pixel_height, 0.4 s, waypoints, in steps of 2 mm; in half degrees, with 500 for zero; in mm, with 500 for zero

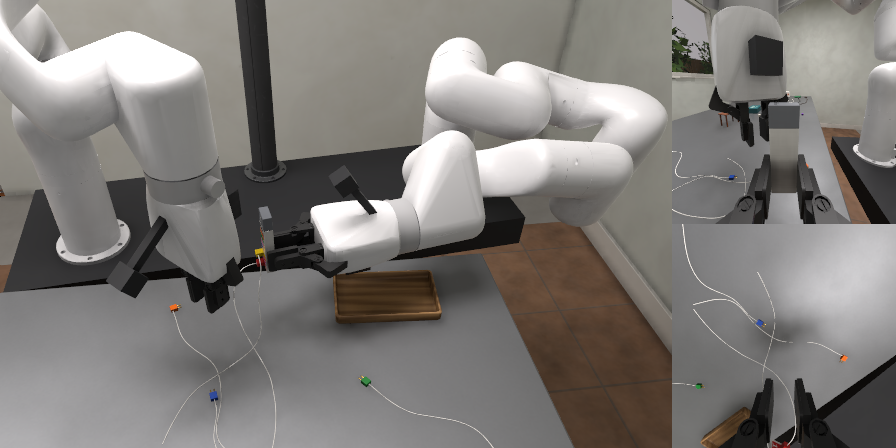R -154 493 496, 2 100 0, -79 1 61, 21. L -68 501 572, -95 0 -30, -30 0 95, 24. Camera 1420, 0 62 78, 100 0 0

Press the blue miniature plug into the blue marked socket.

R207326450501447501500 L283249459500500500476
